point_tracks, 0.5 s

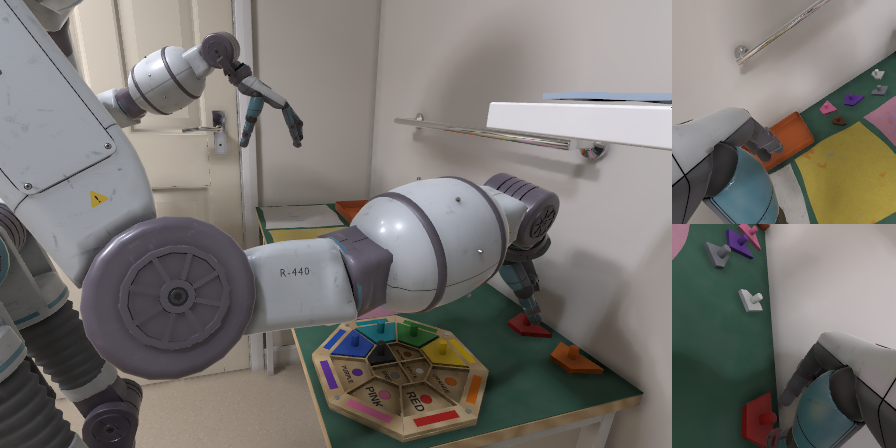R 349 146 677, 39 90 20, 29 -33 90, 17, tips 21 32 153, 23 85 155, 9 54 93. L -176 -225 1024, -3 95 31, -96 6 -28, 119, tips 21 14 152, 30 -130 154, 6 -130 154. Base. Camera 1128, 3 -95 -31
0: (509.2, 245.1, 0.653)
1: (531.1, 309.8, 0.660)
2: (527.5, 299.1, 0.694)
3: (0.021, 0.032, 0.153)
4: (0.023, 0.085, 0.155)
5: (0.009, 0.054, 0.093)
10: (269.2, 93.4, 0.986)
11: (244.1, 140.2, 1.004)
12: (295.6, 140.1, 1.043)
13: (0.021, 0.014, 0.152)
14: (0.030, -0.130, 0.154)
15: (0.006, -0.130, 0.154)
base: (0.000, 0.000, 0.000)

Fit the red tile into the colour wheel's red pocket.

0: (506.9, 251.2, 0.657)
1: (529.4, 315.1, 0.665)
2: (525.7, 304.2, 0.698)
3: (0.021, 0.033, 0.153)
5: (0.009, 0.054, 0.092)
10: (269.3, 93.4, 0.986)
11: (244.1, 140.2, 1.004)
12: (295.7, 140.1, 1.043)
